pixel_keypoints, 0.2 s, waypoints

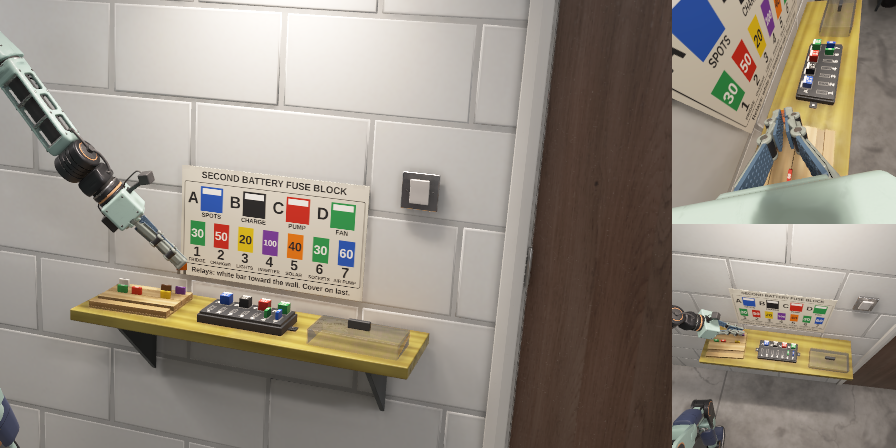R -332 71 1825, 66 70 28, 16 23 -96, 5. Base. Camera 1355, 6 -97 -23

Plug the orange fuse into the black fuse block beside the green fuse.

R312496483352552489353556493 B500500500
